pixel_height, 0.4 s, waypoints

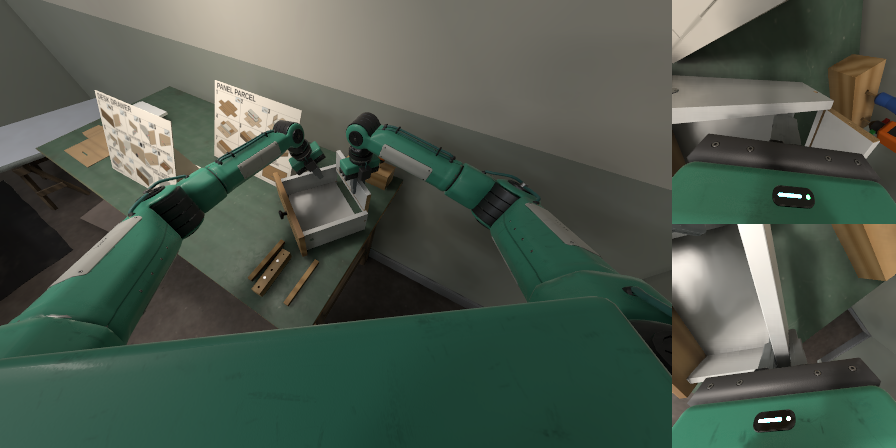R 70 550 517, 0 100 -3, 92 1 40, 15. L -61 585 619, 38 91 15, 84 -41 36, 0. Base. Head -6 55. Camera 670, 0 83 56, 100 0 0

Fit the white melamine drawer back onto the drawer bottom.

R356192100500500500485 L318173085500500500500 B500500500
